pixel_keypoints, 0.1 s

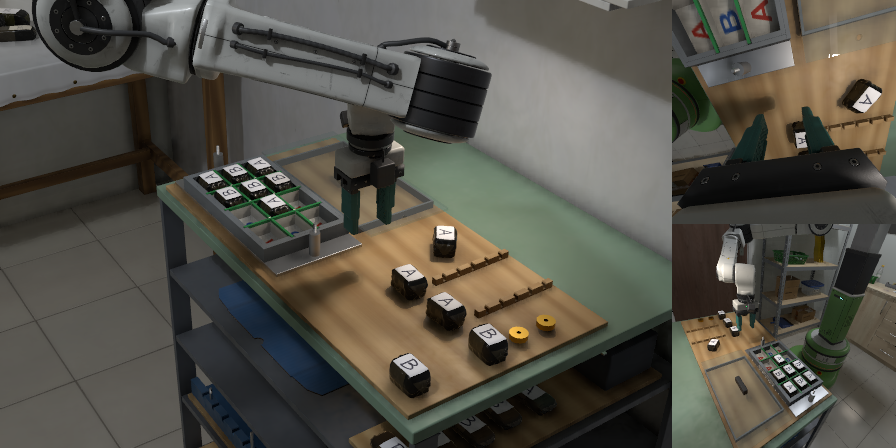R 49 -8 1497, -1 85 52, 86 -26 45, 49. Base. Camera 871, 1 -86 -52

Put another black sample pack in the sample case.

R559409483536523483574504483 B500500500
